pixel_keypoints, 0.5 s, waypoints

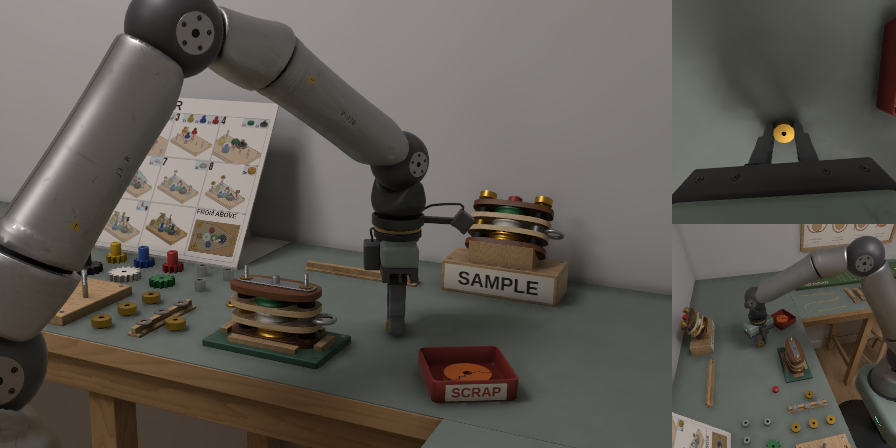R 82 133 1167, 0 97 25, 1 25 -97, 26. Camera 435, 1 -97 -25

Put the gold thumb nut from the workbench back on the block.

R560494495558618485559625507
